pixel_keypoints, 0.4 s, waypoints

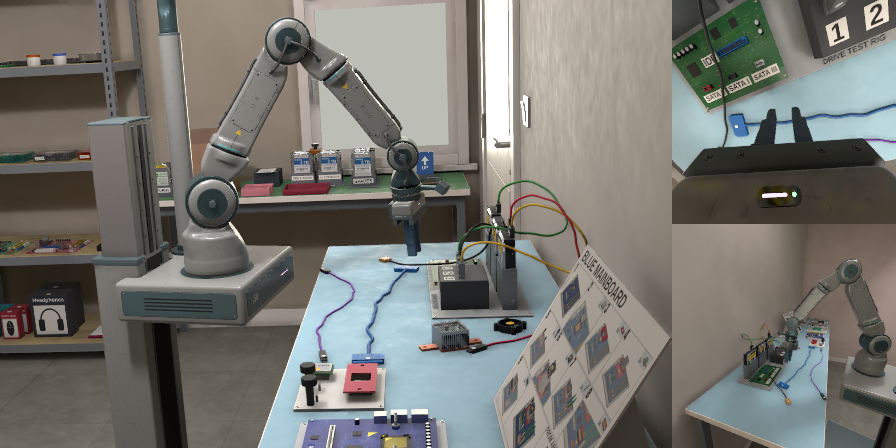R 180 57 1937, 14 95 26, -37 30 -88, 22. Base. Camera 571, -5 -98 -22

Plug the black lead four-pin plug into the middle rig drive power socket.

R573463542569523554555533552 B500500500
